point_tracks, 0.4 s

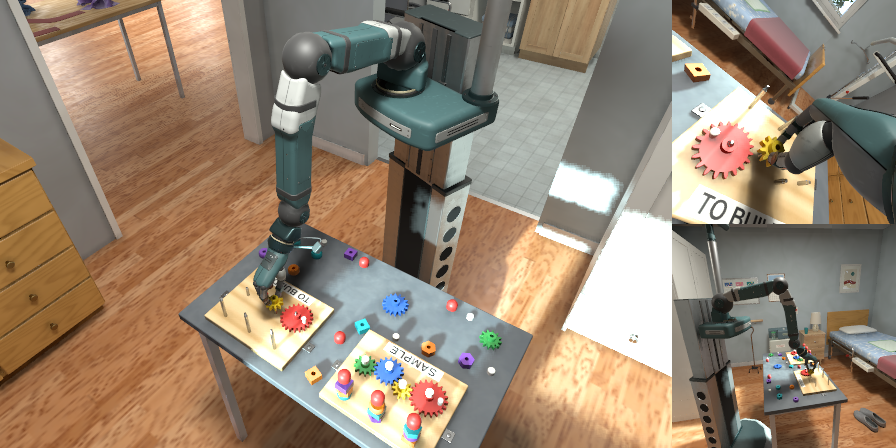R -161 187 1193, 2 74 67, -66 51 -55, 8, tips 15 30 124, 16 61 125, 7 45 63. Base. Camera 1020, -2 -74 -67
0: (266.3, 264.4, 1.113)
1: (275.7, 293.4, 1.201)
2: (267.7, 300.0, 1.186)
3: (0.015, 0.030, 0.124)
4: (0.016, 0.061, 0.125)
5: (0.007, 0.045, 0.063)
base: (0.000, 0.000, 0.000)

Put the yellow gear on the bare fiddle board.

0: (265.9, 265.8, 1.118)
1: (274.1, 295.5, 1.204)
2: (268.4, 300.2, 1.193)
3: (0.016, 0.042, 0.121)
4: (0.018, 0.048, 0.121)
